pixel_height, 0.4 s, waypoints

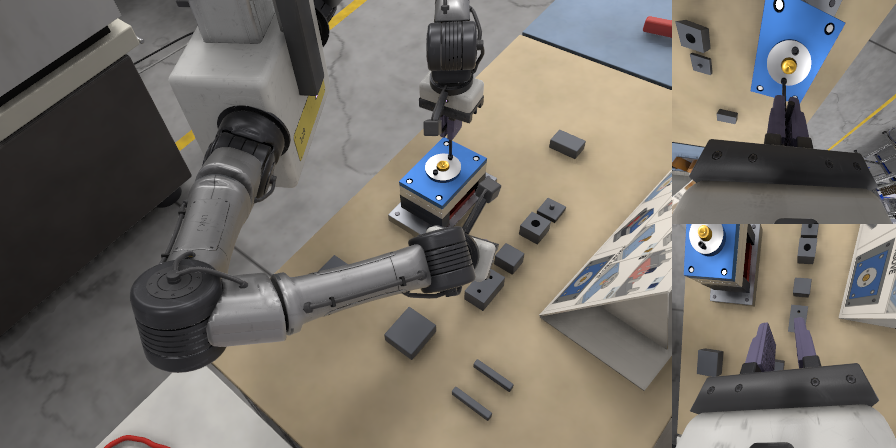R 90 789 516, 30 76 58, 89 0 -46, 26. L 89 775 766, 0 100 -1, -83 0 56, 4. Base. Camera 967, -12 80 59, 99 15 0

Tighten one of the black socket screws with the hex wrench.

R469247179 L450128186500500500496 B500500500
